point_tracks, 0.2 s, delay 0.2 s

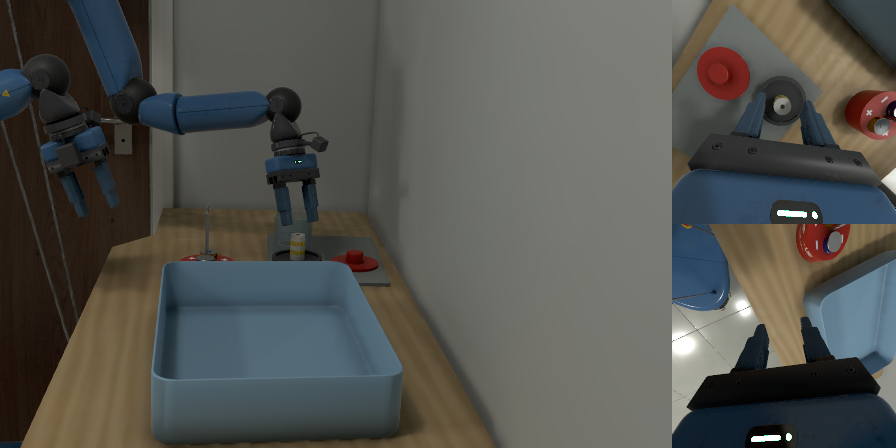R -405 -34 1484, 30 92 26, 95 -28 -11, 46. L -72 -12 1730, 15 99 -2, -81 11 -57, 50. Base. Camera 561, 5 -96 -26
0: (69.6, 136.3, 1.452)
1: (78.2, 208.6, 1.487)
2: (114.3, 197.7, 1.480)
10: (289.5, 156.7, 1.732)
11: (283.6, 218.7, 1.710)
12: (313.3, 214.8, 1.750)
base: (0.000, 0.000, 0.000)

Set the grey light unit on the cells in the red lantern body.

0: (69.7, 136.3, 1.452)
1: (78.3, 208.6, 1.487)
2: (114.3, 197.7, 1.480)
10: (288.9, 170.7, 1.739)
11: (282.7, 232.6, 1.717)
12: (312.5, 228.4, 1.757)
